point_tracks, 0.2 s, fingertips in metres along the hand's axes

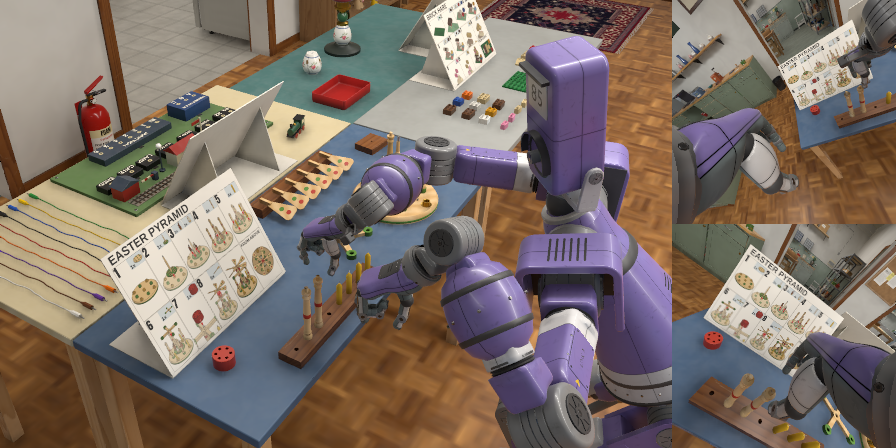R -38 87 1544, -4 80 60, -85 -34 39, 30, tips 15 15 124, 15 78 125, 6 43 74, -10 40 66. L 76 158 1200, 0 82 58, 97 15 -21, 24, tips 15 -19 124, 15 -75 126, 6 -43 74, -10 -40 66. Base. Camera 1167, 0 -81 -58
0: (319.1, 218.8, 1.472)
1: (327.3, 267.9, 1.534)
2: (307.6, 259.4, 1.554)
3 thumb: (0.015, 0.015, 0.124)
4 index: (0.015, 0.078, 0.125)
5 middle: (0.006, 0.043, 0.074)
6 ring: (-0.010, 0.040, 0.066)
10: (383.1, 261.6, 1.130)
11: (393.4, 320.3, 1.195)
12: (367.3, 315.6, 1.205)
13 thumb: (0.015, -0.019, 0.124)
14 index: (0.015, -0.075, 0.126)
15 middle: (0.006, -0.043, 0.074)
16 ring: (-0.010, -0.040, 0.066)
base: (0.000, 0.000, 0.000)

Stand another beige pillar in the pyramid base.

0: (318.2, 228.2, 1.488)
1: (324.9, 276.1, 1.551)
2: (308.4, 268.9, 1.568)
3 thumb: (0.015, 0.020, 0.124)
4 index: (0.015, 0.073, 0.125)
10: (383.1, 261.5, 1.131)
11: (393.3, 320.3, 1.195)
12: (367.3, 315.6, 1.205)
14 index: (0.014, -0.075, 0.125)
